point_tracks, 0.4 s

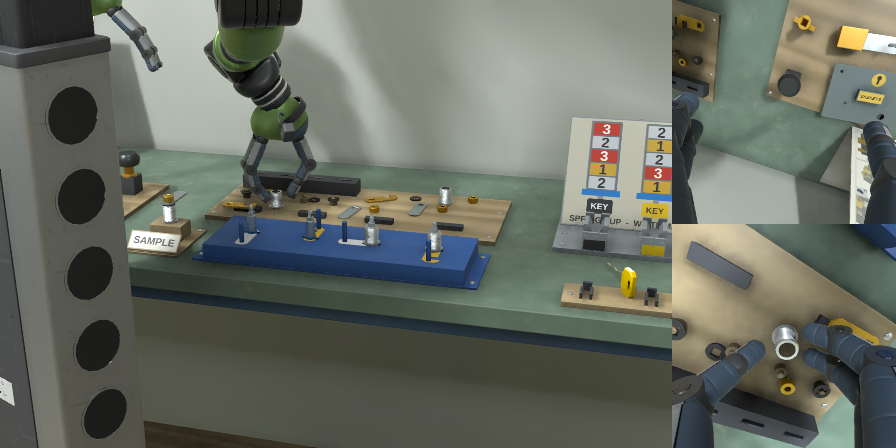R -94 -55 1625, -5 94 33, -95 7 -32, 29, tips 0 -24 145, 12 23 147, -12 22 147. L -363 -252 1631, 16 93 33, -98 11 15, 126, tips 0 75 145, 12 -74 147, -12 -74 147. Base. Camera 552, -1 -94 -35
0: (278.6, 115.5, 1.585)
1: (291.3, 187.9, 1.632)
2: (261.7, 189.6, 1.617)
3: (0.000, -0.024, 0.145)
4: (0.012, 0.023, 0.147)
5: (-0.012, 0.022, 0.147)
10: (90.8, -8.8, 1.590)
11: (65.9, 72.4, 1.642)
12: (152.1, 60.0, 1.619)
13: (0.000, 0.075, 0.145)
14: (0.012, -0.074, 0.147)
15: (-0.012, -0.074, 0.147)
base: (0.000, 0.000, 0.000)

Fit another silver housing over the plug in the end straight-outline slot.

0: (278.5, 116.6, 1.585)
1: (288.5, 189.2, 1.631)
2: (264.3, 190.5, 1.618)
3: (0.000, -0.020, 0.145)
4: (0.012, 0.018, 0.147)
5: (-0.012, 0.018, 0.147)
